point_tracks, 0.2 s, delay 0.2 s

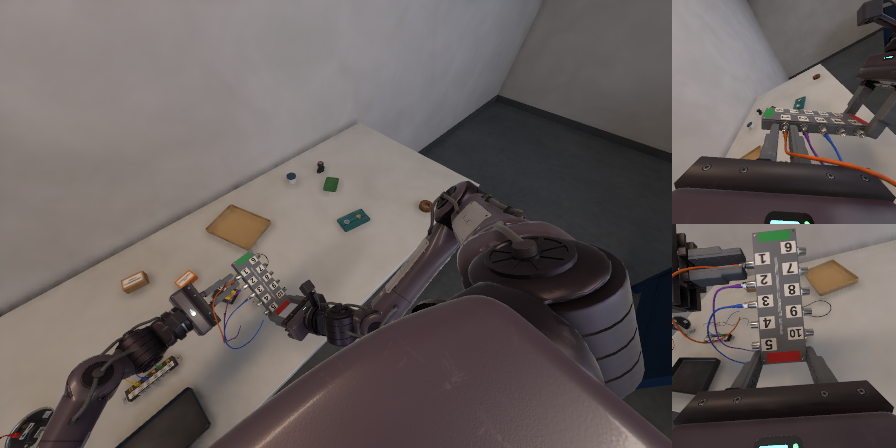R -143 225 679, -74 5 67, 57 -49 66, 60. L -262 145 634, 57 -49 66, 59 80 8, 14. Camera 847, 0 -63 -78
0: (312.0, 315.9, 0.599)
1: (270.6, 318.1, 0.653)
2: (291.6, 297.0, 0.706)
10: (183.8, 316.4, 0.555)
11: (234.3, 286.4, 0.636)
12: (225.8, 275.8, 0.633)

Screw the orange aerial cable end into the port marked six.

0: (312.1, 316.0, 0.598)
1: (272.0, 316.5, 0.656)
2: (290.3, 297.9, 0.702)
10: (184.2, 316.3, 0.555)
11: (233.1, 286.2, 0.642)
12: (227.5, 275.9, 0.627)
